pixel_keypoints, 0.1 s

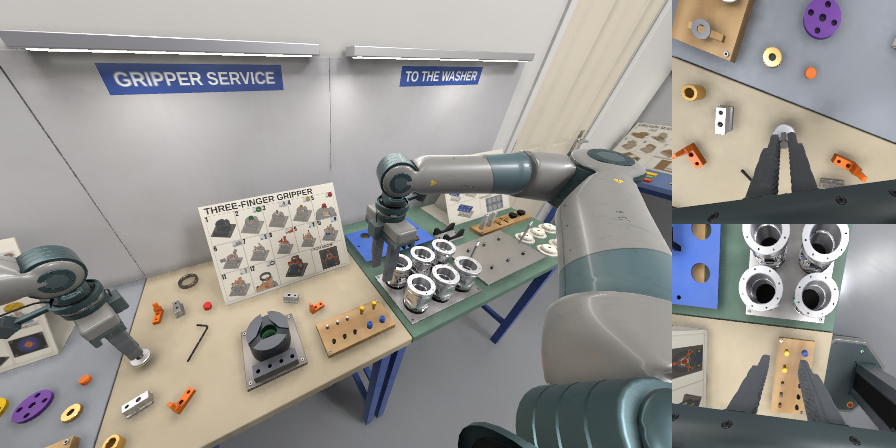R 119 118 582, 0 82 57, 39 52 -76, 43. L -469 290 517, 0 82 57, -81 -33 48, 13. Base. Camera 588, 0 -82 -57

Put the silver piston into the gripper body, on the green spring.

R550511499 L279621466308666468312675473 B500500500
